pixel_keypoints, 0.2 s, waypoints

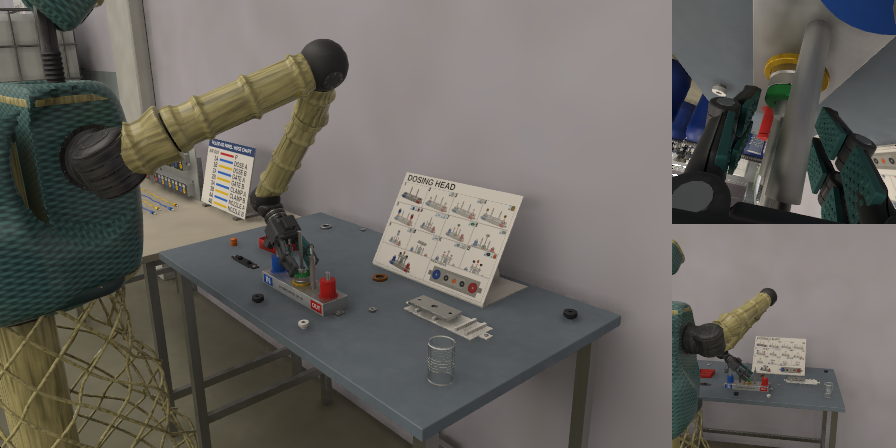R -92 109 1598, 48 78 -41, 80 -20 56, 52. Base. Camera 668, -4 -95 -30

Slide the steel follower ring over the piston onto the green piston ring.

R446500497454555497476547497 B500500500
